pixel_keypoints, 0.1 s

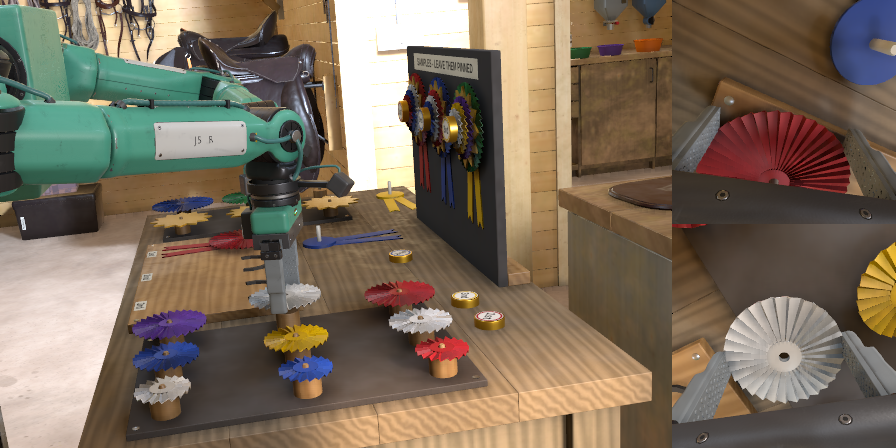R -67 89 1057, 8 97 24, -11 25 -96, 92. L -124 12 1508, 9 97 24, 42 19 -89, 103. Base. Camera 1281, -8 -97 -24

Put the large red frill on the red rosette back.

R440467500456579498441619502 L427416500446519498422498502 B500500500
